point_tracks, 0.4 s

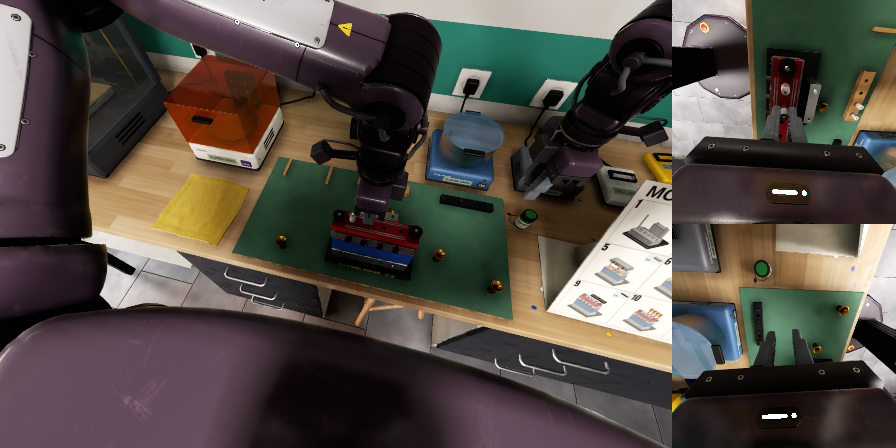R 373 -71 522, 0 51 86, -12 85 -51, 24. L 63 -18 504, 0 51 86, 25 -83 50, 10. Base. Camera 1358, 0 -51 -86
0: (575.5, 137.4, 0.419)
1: (525.5, 177.5, 0.533)
2: (531.0, 195.2, 0.511)
10: (377.8, 169.7, 0.400)
11: (370.5, 206.9, 0.511)
12: (367.5, 220.3, 0.496)
base: (0.000, 0.000, 0.000)

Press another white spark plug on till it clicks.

0: (575.3, 137.4, 0.419)
1: (525.5, 177.5, 0.533)
2: (531.0, 195.2, 0.511)
10: (377.0, 173.1, 0.406)
11: (369.5, 211.5, 0.514)
12: (367.5, 220.2, 0.504)
